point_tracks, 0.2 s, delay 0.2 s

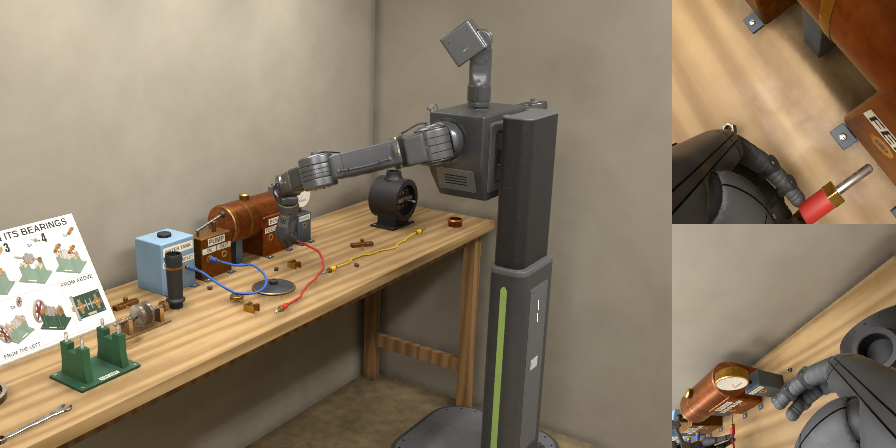R 234 -275 2804, -58 30 -75, -62 44 65, 46, tips 13 10 105, 20 68 105, 5 68 105, -8 34 55, -18 33 50. L -142 49 2563, 30 50 81, 43 -83 35, 6, tips 12 -27 105, 20 -47 105, 5 -44 106, -9 -36 47, -18 -35 43. Base. Camera 838, 1 -96 -28
0: (421.1, 134.9, 2.894)
1: (409.8, 137.7, 2.782)
2: (396.9, 147.4, 2.825)
3: (0.013, 0.010, 0.105)
4: (0.020, 0.068, 0.105)
5: (0.005, 0.068, 0.105)
6: (-0.008, 0.034, 0.055)
7: (-0.018, 0.033, 0.050)
10: (275.6, 219.5, 2.465)
11: (291.3, 235.3, 2.567)
12: (287.6, 242.2, 2.558)
13: (0.012, -0.027, 0.105)
14: (0.020, -0.047, 0.105)
15: (0.005, -0.044, 0.106)
16: (-0.009, -0.036, 0.047)
17: (-0.018, -0.035, 0.043)
base: (0.000, 0.000, 0.000)

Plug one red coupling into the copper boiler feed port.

0: (421.1, 134.9, 2.894)
1: (409.9, 137.7, 2.782)
2: (396.9, 147.5, 2.825)
3: (0.012, 0.010, 0.104)
4: (0.020, 0.069, 0.105)
10: (271.9, 220.8, 2.468)
11: (287.6, 237.2, 2.569)
12: (284.8, 242.6, 2.562)
13: (0.014, -0.040, 0.102)
14: (0.020, -0.043, 0.104)
15: (0.004, -0.038, 0.103)
16: (-0.009, -0.035, 0.047)
